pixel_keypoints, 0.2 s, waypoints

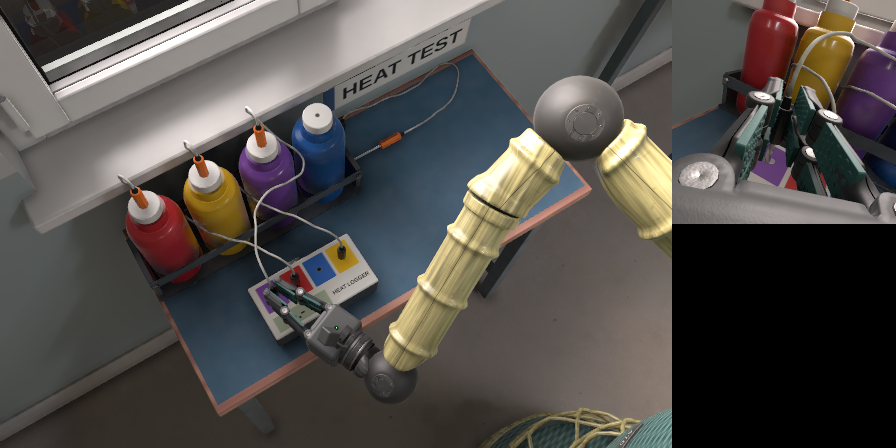R -96 120 1106, -80 -54 27, 60 -73 33, 15. Base. Camera 1195, 0 -40 -92

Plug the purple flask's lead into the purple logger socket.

R490666509432609508439596503 B500500500
